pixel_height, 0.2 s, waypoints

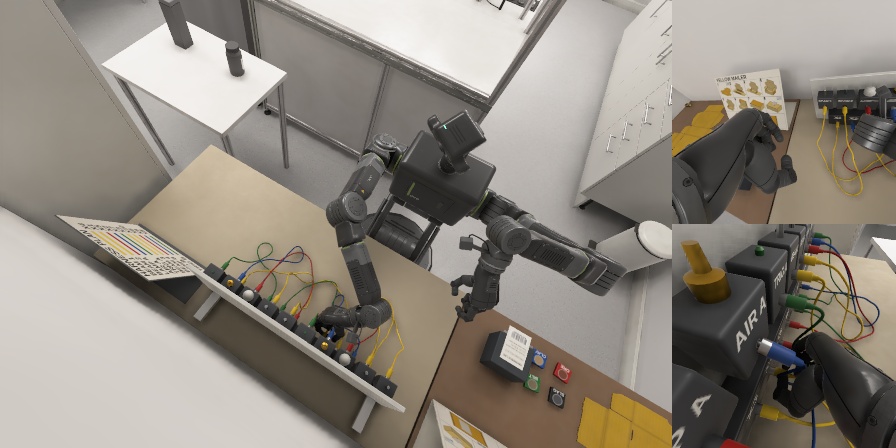R 61 1062 120, -21 86 -47, -83 10 55, 2, tips 18 35 105, 18 59 109, 6 44 67, -9 40 60, -21 39 53. L 377 784 175, -27 96 -3, -6 1 100, 12, tips 17 -28 106, 17 -66 108, 7 -44 74, -10 -40 66, -21 -39 59. Base. Camera 1105, 8 89 44, 100 -9 0

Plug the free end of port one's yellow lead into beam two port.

R323336040501500500498t502519490i504480486m500500498r499500498l500500499 L453301321500500500499t500500500i500500500m500500500r500500500l500500500 B500500500
